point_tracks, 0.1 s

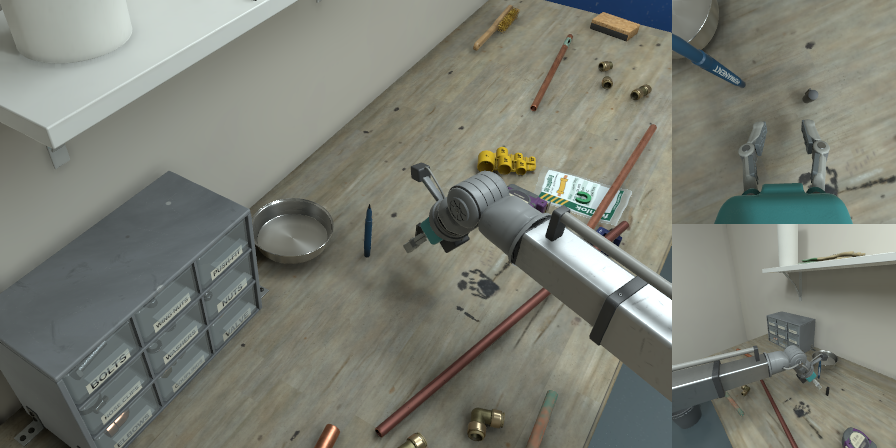R 145 28 1110, -30 33 90, 81 -40 42, 39. Camera 837, 0 -73 -69
0: (452.8, 216.2, 1.002)
1: (406.8, 246.9, 1.097)
2: (433.0, 232.7, 1.122)

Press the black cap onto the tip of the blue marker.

0: (454.3, 205.7, 1.028)
1: (414.1, 246.4, 1.117)
2: (438.2, 231.4, 1.144)
